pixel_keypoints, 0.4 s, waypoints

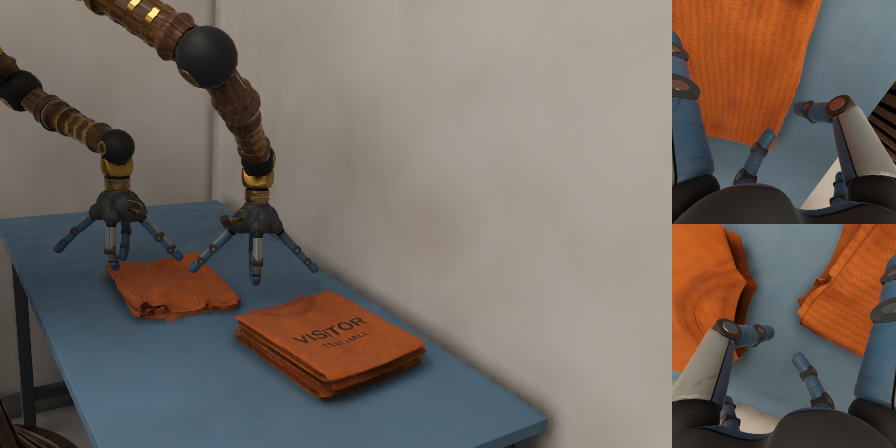R -198 124 1600, -5 99 16, -20 -17 96, 45, tips 0 -33 178, 146 0 158, 0 32 179, -146 0 157. L -537 86 1627, -8 95 30, 3 31 -95, 45, tips 0 32 179, 146 0 157, 0 -33 179, -146 0 157. Base. Camera 1489, 7 -95 -30

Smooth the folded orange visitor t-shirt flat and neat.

R416504494415580506413568501t500500500i500500499m500500500r500500500 L287511415282593416295577419t500501500i500500500m500499500r500500500 B500500500
